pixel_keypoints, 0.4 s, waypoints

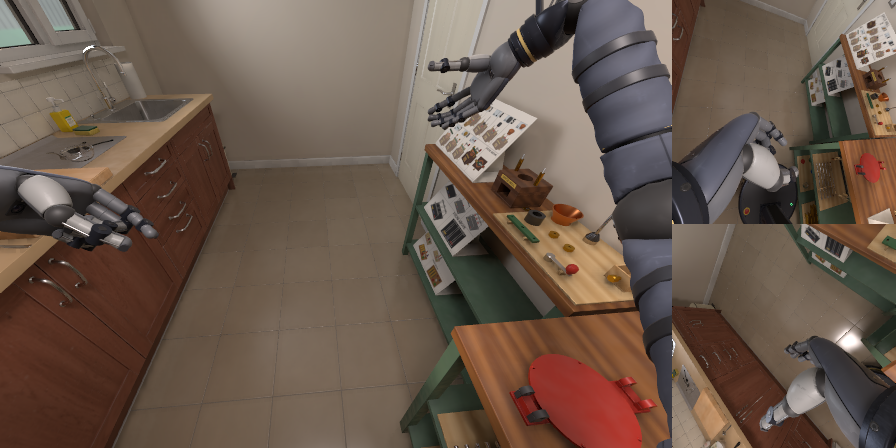R 197 -264 503, -94 11 31, 33 33 88, 96, tips 15 -12 123, 21 106 124, 4 106 125, -13 107 122, -28 104 102. L -243 14 301, 81 55 21, 13 17 -98, 22, tips 15 -21 125, 15 -72 125, 6 -43 74, -10 -40 66, -22 -39 59. Base. Head 0 40. Camera 561, 0 -76 -64

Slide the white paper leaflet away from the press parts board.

R665276503t500500500 L194428503285521495311509510t500500499i500500500m500500501r500500500l500500500 B395500500 E499500
